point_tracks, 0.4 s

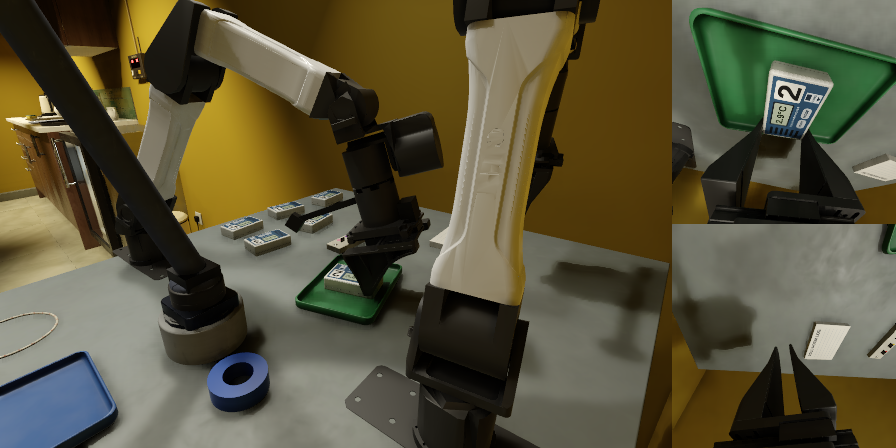R 281 -22 541, 8 84 53, -93 -13 35, 15. L 54 84 525, 30 92 25, 41 -36 84, 50. Camera 1094, -4 -93 -36
0: (533.3, 132.8, 0.477)
1: (529.0, 210.0, 0.535)
2: (503.9, 207.4, 0.547)
10: (347.9, 203.9, 0.496)
11: (378.1, 267.8, 0.555)
12: (362.9, 290.7, 0.496)

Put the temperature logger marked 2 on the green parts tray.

0: (533.1, 132.8, 0.477)
1: (529.0, 210.0, 0.535)
2: (503.8, 207.4, 0.547)
10: (347.3, 203.8, 0.496)
11: (378.6, 265.4, 0.562)
12: (359.7, 293.5, 0.490)
